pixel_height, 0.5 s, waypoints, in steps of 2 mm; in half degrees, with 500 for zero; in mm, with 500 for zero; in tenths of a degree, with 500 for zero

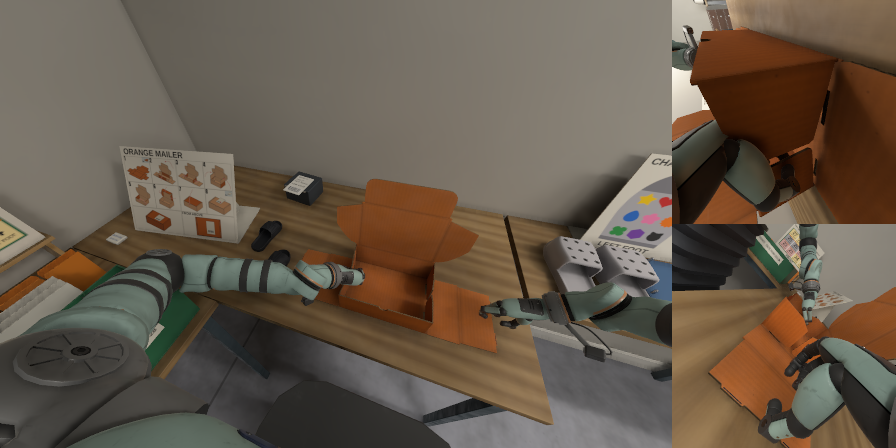R 370 572 218, -23 97 8, -92 -25 31, 20, tips 14 17 90, 14 62 92, 5 36 63. L 38 572 369, 13 62 77, -97 -8 23, 0, tips 13 -30 91, 16 -41 92, 6 -39 51. Base. Camera 1425, -2 71 70, 100 3 0

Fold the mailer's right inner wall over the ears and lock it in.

R490324414497500492501t500499500i499500499m500500500 L352269424501499500501t505478484i505517484m500501502 B500500500
